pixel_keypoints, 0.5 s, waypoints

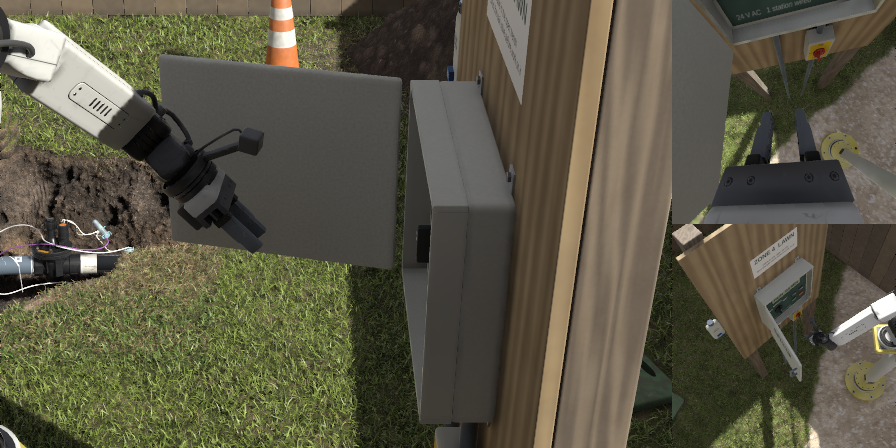R -102 14 1381, 68 66 33, -7 50 -86, 25. Camera 1822, 1 -86 -50

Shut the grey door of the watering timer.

R240324569311410562300434564
